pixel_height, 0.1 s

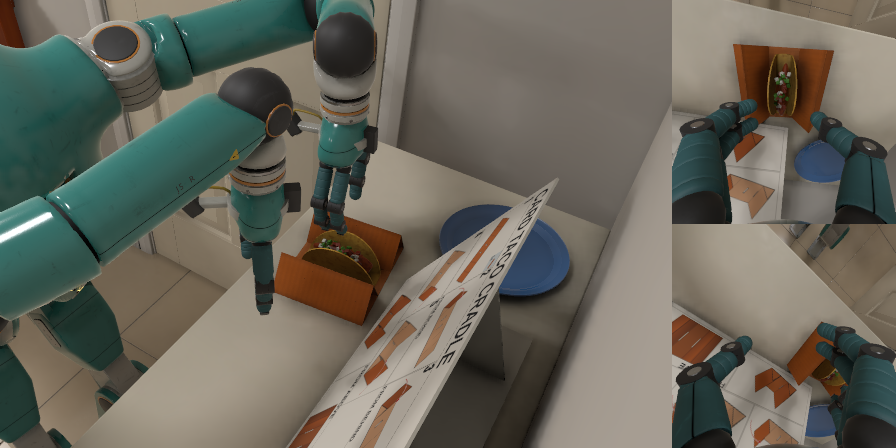R -63 560 515, -1 100 0, -18 0 98, 72, tips 0 -45 145, 12 44 146, -12 44 146. L 40 566 653, 6 100 -3, 41 1 91, 59, tips 0 39 145, 12 -37 147, -12 -37 147. Base. Camera 686, 3 68 74, 100 -5 0

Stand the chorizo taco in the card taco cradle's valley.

R259273126t500500500i500500500m500500500 L345185155500500500501t500501500i500500500m500500500
